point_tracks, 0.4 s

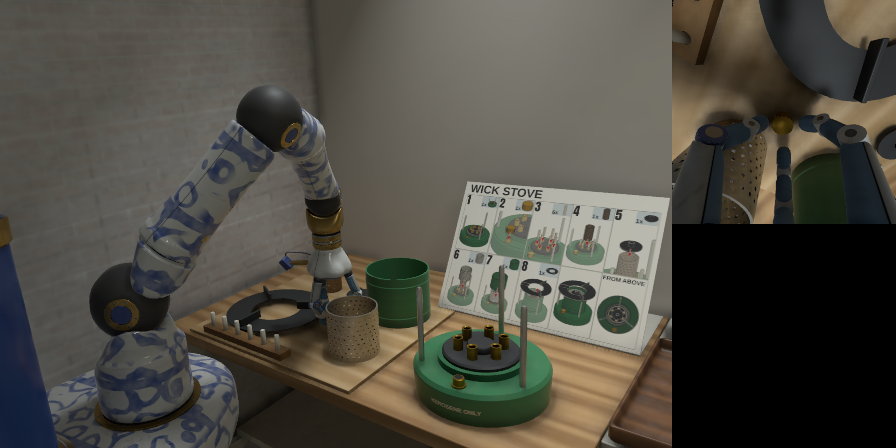R -6 188 1193, 7 96 27, 60 -26 75, 41, tips 0 -29 147, 24 14 146, -24 14 146. Base. Camera 559, -7 -96 -27
0: (327.5, 258.4, 1.160)
1: (323.0, 317.8, 1.170)
2: (340.5, 306.8, 1.216)
3: (0.000, -0.029, 0.147)
4: (0.024, 0.014, 0.146)
5: (-0.024, 0.014, 0.146)
base: (0.000, 0.000, 0.000)

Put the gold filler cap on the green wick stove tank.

0: (329.4, 268.5, 1.164)
1: (325.4, 326.8, 1.177)
2: (340.7, 317.0, 1.217)
3: (0.000, -0.024, 0.147)
4: (0.021, 0.012, 0.146)
5: (-0.021, 0.012, 0.146)
